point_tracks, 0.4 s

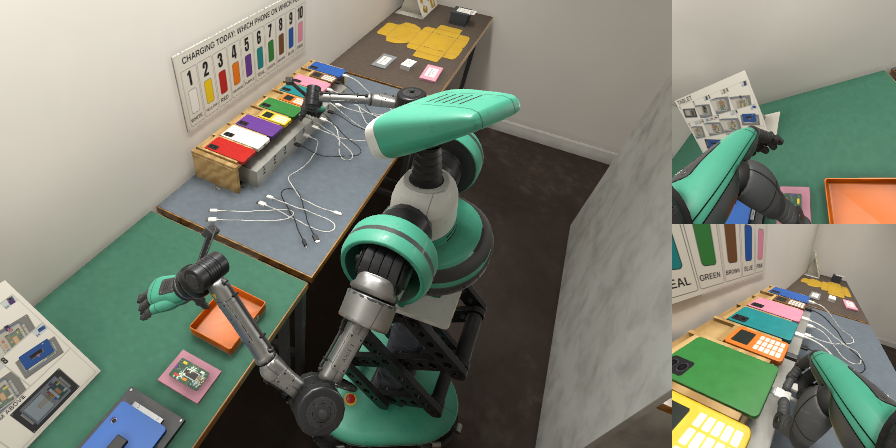R -128 -414 1648, -43 47 77, 44 -63 64, 2, tips 17 35 106, 18 58 108, 6 45 63, -10 43 56, -22 42 51. L -347 175 932, -6 56 83, 100 7 2, 96, tips 15 12 123, 21 -106 124, 4 -106 125, -13 -107 122, -28 -104 102. Base. Camera 1014, 6 -70 -72
0: (314.4, 94.7, 1.556)
1: (300.7, 117.7, 1.641)
2: (303.5, 115.1, 1.655)
3: (0.017, 0.035, 0.106)
4: (0.018, 0.058, 0.108)
5: (0.006, 0.045, 0.063)
6: (-0.010, 0.043, 0.056)
7: (-0.022, 0.042, 0.051)
10: (161.6, 278.1, 0.833)
11: (203.5, 304.3, 0.934)
12: (150.3, 301.1, 0.931)
13: (0.015, 0.012, 0.123)
14: (0.021, -0.106, 0.124)
15: (0.004, -0.106, 0.125)
16: (-0.013, -0.107, 0.122)
17: (-0.028, -0.104, 0.102)
base: (0.000, 0.000, 0.000)

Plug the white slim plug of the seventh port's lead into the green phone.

0: (314.2, 94.6, 1.557)
1: (300.6, 117.6, 1.642)
2: (303.0, 115.2, 1.655)
3: (0.020, 0.050, 0.097)
4: (0.022, 0.043, 0.097)
5: (0.007, 0.045, 0.063)
7: (-0.021, 0.042, 0.051)
10: (161.0, 278.0, 0.834)
11: (203.1, 304.3, 0.934)
12: (149.9, 301.0, 0.932)
